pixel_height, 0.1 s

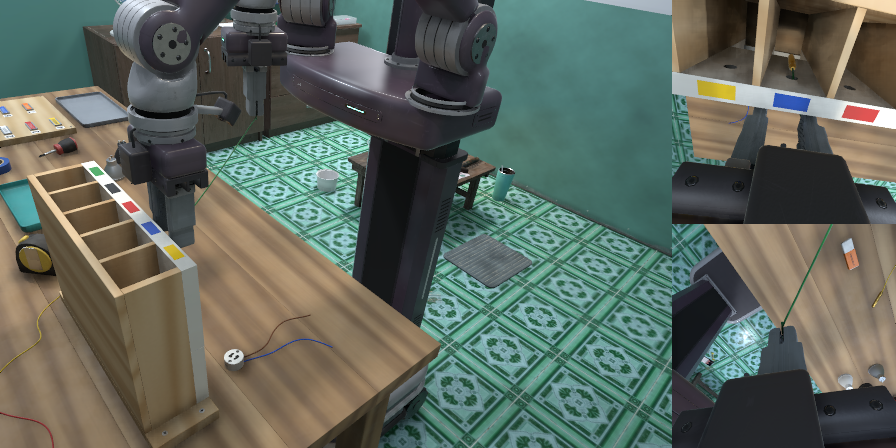R -114 279 775, 0 100 -1, -93 0 -38, 2. L -170 334 478, -2 100 -2, -67 0 74, 32. Base. Camera 564, 5 54 84, 100 -9 0

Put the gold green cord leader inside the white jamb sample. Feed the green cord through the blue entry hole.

R252108284500500500503 L202205261503505497531 B500500500
